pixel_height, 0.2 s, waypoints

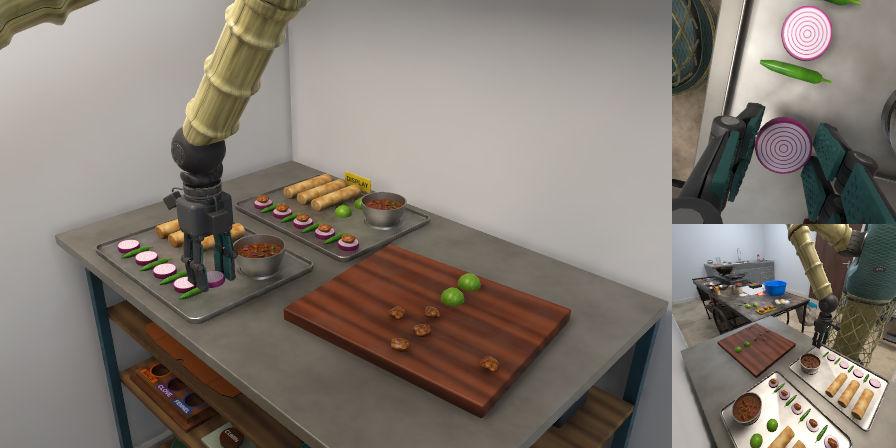R -223 568 986, 0 100 -1, 73 0 69, 44. Base. Camera 639, 0 43 90, 100 0 0

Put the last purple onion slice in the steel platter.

R204280050500500501499 B500500500
